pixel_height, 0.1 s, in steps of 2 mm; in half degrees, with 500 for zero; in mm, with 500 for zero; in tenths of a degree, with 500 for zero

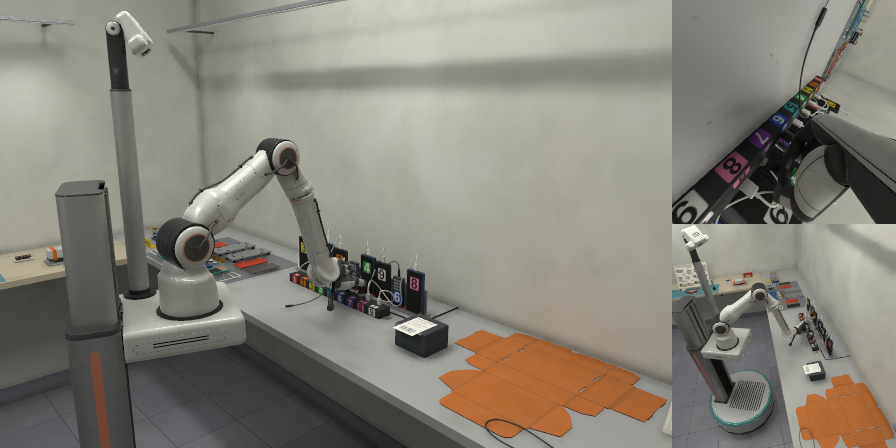R 89 682 1867, 82 30 49, -56 22 80, 0, tips 24 56 155, 27 74 157, 9 64 89, -15 61 79, -32 59 72. Base. Camera 1538, 0 24 97, 100 1 0

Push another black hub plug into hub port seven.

R361283428t502509495i501492495m500500500r500500500l501500500 B500500500
